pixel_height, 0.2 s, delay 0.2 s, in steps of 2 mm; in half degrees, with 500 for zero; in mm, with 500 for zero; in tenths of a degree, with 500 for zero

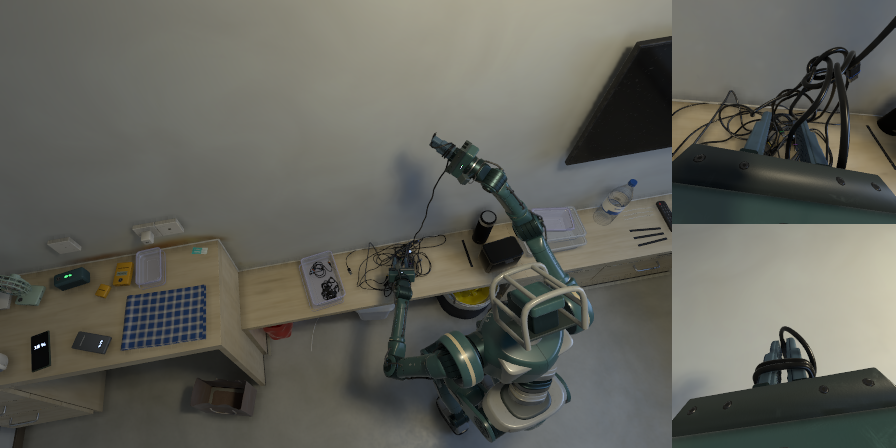R 230 1070 898, -79 -22 56, 27 -96 -1, 9. L 164 1846 871, 2 41 91, 100 -1 -2, 35. Base. Camera 1998, -6 86 50, 100 7 0

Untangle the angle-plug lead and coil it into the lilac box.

R434142464500500500491 L400265094500504500500 B500500500
